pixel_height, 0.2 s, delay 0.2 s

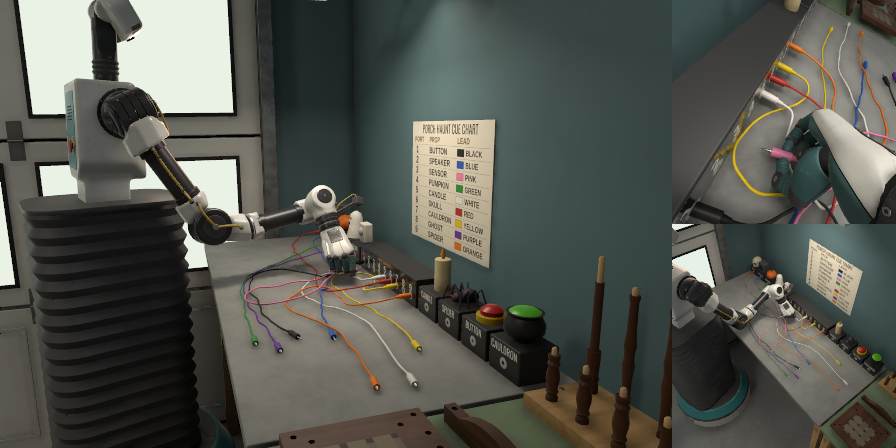R 33 406 1353, 20 96 21, 25 15 -96, 1, tips 18 35 106, 18 57 108, 7 45 63, -10 43 56, -22 42 51. Base. Camera 419, 0 19 98, 100 2 0

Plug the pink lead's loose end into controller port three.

R359273012501511497499t500504498i501495498m500500501r500500500l500500500 B500500500
